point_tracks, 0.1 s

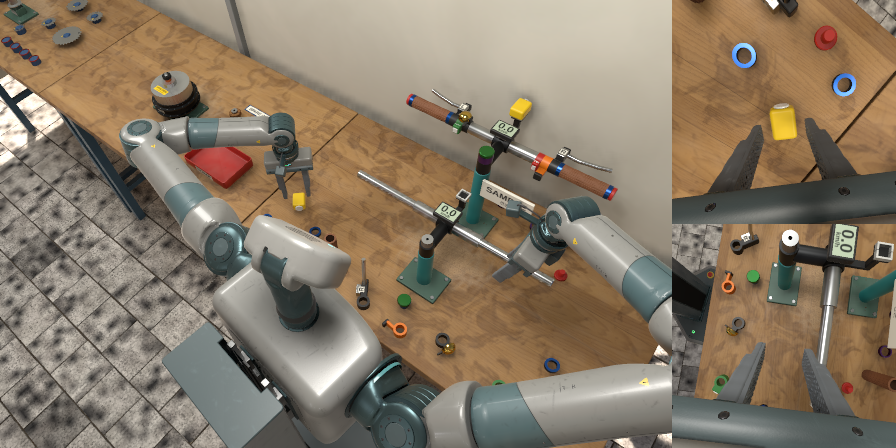R 370 92 1142, -14 39 91, 64 -67 39, 51. L -116 -93 1559, 9 57 82, -99 10 4, 57. Base. Camera 1279, -9 -57 -82
0: (532.7, 245.9, 1.033)
1: (497.4, 276.9, 1.128)
2: (514.0, 254.2, 1.156)
10: (289.0, 164.8, 1.460)
11: (282.8, 192.8, 1.560)
12: (308.6, 190.1, 1.557)
base: (0.000, 0.000, 0.000)

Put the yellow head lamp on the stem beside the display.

0: (532.6, 245.7, 1.033)
1: (497.3, 276.7, 1.128)
2: (514.0, 254.1, 1.156)
10: (290.7, 171.6, 1.485)
11: (284.4, 198.6, 1.585)
12: (309.9, 196.2, 1.581)
